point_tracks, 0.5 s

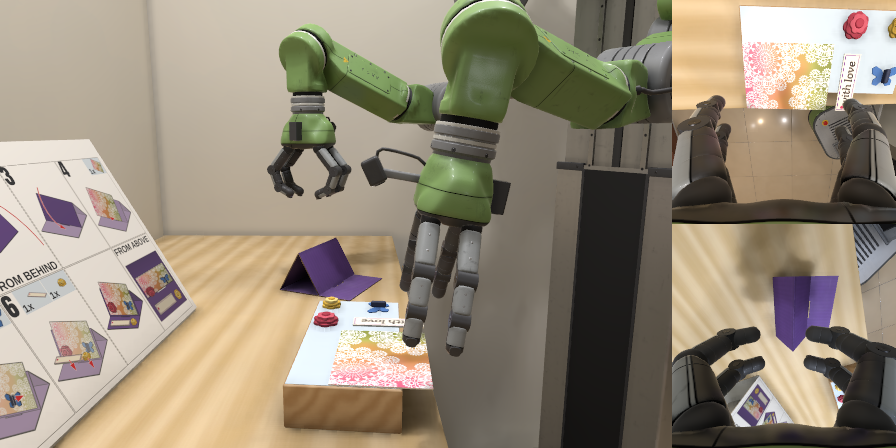R -48 -46 906, 1 98 18, 89 7 -44, 44, tips 18 -31 132, 18 29 130, -18 30 131, -18 -30 131. L 91 81 499, -17 97 20, 11 -18 98, 126, tips 18 74 146, 18 -74 147, -18 -74 146, -18 74 147. Base. Camera 274, -1 -98 -18
0: (307.3, 129.5, 0.885)
1: (293.2, 196.3, 0.921)
2: (324.3, 198.1, 0.892)
3: (0.018, -0.031, 0.132)
4: (0.018, 0.029, 0.130)
5: (-0.018, 0.030, 0.131)
6: (-0.018, -0.030, 0.131)
10: (453.4, 186.5, 0.476)
11: (422.4, 283.0, 0.571)
12: (433.1, 334.0, 0.428)
13: (0.018, 0.074, 0.146)
14: (0.018, -0.074, 0.147)
15: (-0.018, -0.074, 0.146)
16: (-0.018, 0.074, 0.147)
base: (0.000, 0.000, 0.000)

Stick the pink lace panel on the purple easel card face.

0: (307.3, 129.5, 0.885)
1: (275.1, 195.3, 0.938)
2: (344.2, 199.4, 0.875)
3: (0.018, -0.070, 0.147)
4: (0.018, 0.071, 0.147)
5: (-0.018, 0.071, 0.147)
6: (-0.018, -0.071, 0.147)
10: (453.4, 186.6, 0.476)
11: (422.4, 283.1, 0.571)
12: (433.1, 334.1, 0.428)
13: (0.018, 0.075, 0.146)
14: (0.018, -0.074, 0.146)
16: (-0.018, 0.075, 0.147)
base: (0.000, 0.000, 0.001)
